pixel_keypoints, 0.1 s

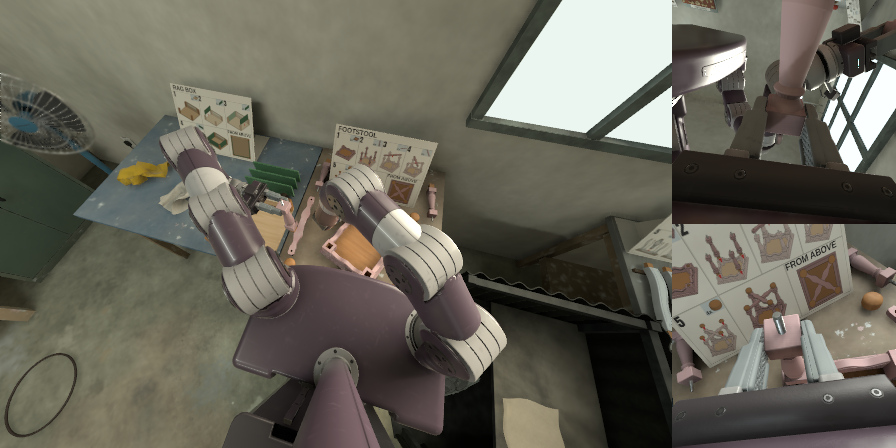R 86 -104 848, 53 -38 76, 79 54 -28, 35. L -175 -57 717, 93 32 -18, 37 -83 42, 35. Base. Camera 1674, 0 -45 -89

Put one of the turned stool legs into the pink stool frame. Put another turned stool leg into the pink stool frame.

R506474506520456500523460511 L413455500446468490444475510 B500500500
